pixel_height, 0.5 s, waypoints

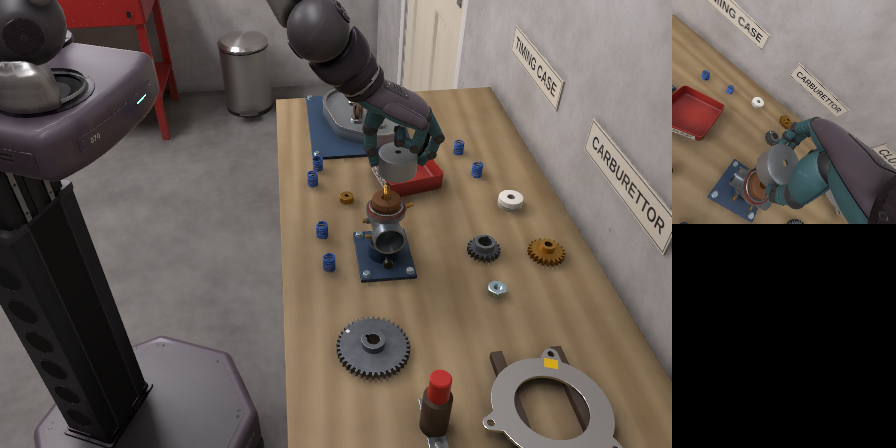R 85 497 737, 0 100 0, 99 0 14, 54, tips 15 11 124, 24 79 125, 7 81 125, -9 40 59, -21 39 53. Base. Camera 687, -1 65 76, 100 2 0

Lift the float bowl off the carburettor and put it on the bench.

R440166120500500500485t500513499i499494499m500494499r499502497l500502498
